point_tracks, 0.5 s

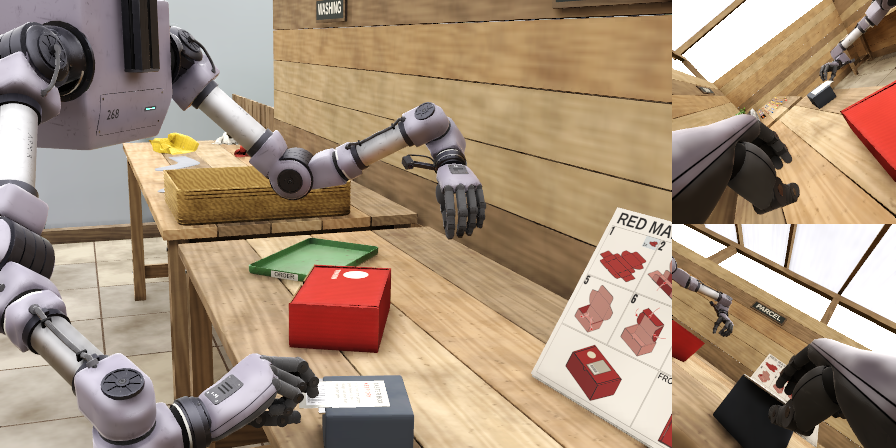R -48 223 991, 73 38 57, 43 -90 7, 23, tips 15 28 125, 22 66 125, 5 65 126, -11 40 66, -27 37 59. L 221 13 1498, 2 100 -8, -8 8 99, 26, tips 15 -26 124, 22 -67 126, 5 -68 125, -13 -68 122, -33 -69 109. Base. Camera 523, 1 -97 -23
0: (219.9, 374.3, 0.923)
1: (289.8, 416.0, 0.990)
2: (304.3, 385.0, 0.992)
3: (0.015, 0.028, 0.125)
4: (0.022, 0.066, 0.125)
5: (0.005, 0.065, 0.126)
6: (-0.011, 0.040, 0.066)
7: (-0.027, 0.037, 0.059)
10: (449.0, 167.6, 1.508)
11: (448.3, 231.0, 1.522)
12: (454.0, 229.1, 1.475)
13: (0.015, -0.026, 0.124)
14: (0.022, -0.067, 0.126)
15: (0.005, -0.068, 0.125)
16: (-0.013, -0.068, 0.122)
17: (-0.033, -0.069, 0.109)
base: (0.000, 0.000, 0.000)

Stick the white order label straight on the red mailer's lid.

0: (228.1, 373.2, 0.928)
1: (297.5, 414.0, 0.995)
2: (311.0, 385.2, 0.998)
3: (0.015, 0.030, 0.125)
4: (0.022, 0.064, 0.125)
5: (0.005, 0.062, 0.126)
10: (449.2, 167.6, 1.508)
11: (448.4, 231.0, 1.522)
12: (454.1, 229.1, 1.475)
13: (0.015, -0.026, 0.125)
14: (0.022, -0.068, 0.125)
15: (0.005, -0.067, 0.125)
16: (-0.013, -0.067, 0.122)
17: (-0.032, -0.068, 0.109)
